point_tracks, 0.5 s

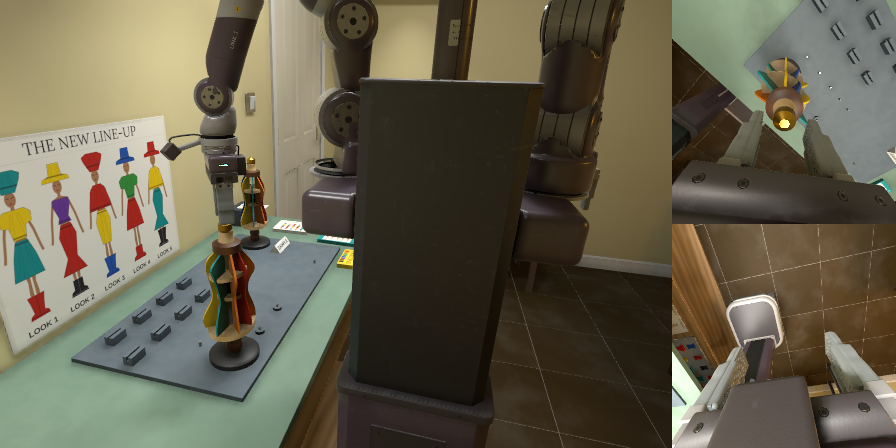R 526 -53 949, -2 94 35, 96 11 -24, 94. L -222 -21 804, -2 94 35, -38 -33 86, 48. Base. Camera 621, 2 -94 -35
0: (570.9, 149.2, 0.907)
1: (532.9, 198.0, 0.962)
2: (586.2, 202.9, 0.935)
10: (218.5, 152.4, 0.762)
11: (221.2, 207.4, 0.833)
12: (226.0, 218.1, 0.775)
base: (0.000, 0.000, 0.000)

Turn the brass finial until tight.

0: (571.4, 149.4, 0.907)
1: (533.4, 198.1, 0.962)
2: (586.7, 203.1, 0.935)
10: (245.9, 126.4, 0.731)
11: (246.5, 186.2, 0.802)
12: (253.5, 195.3, 0.743)
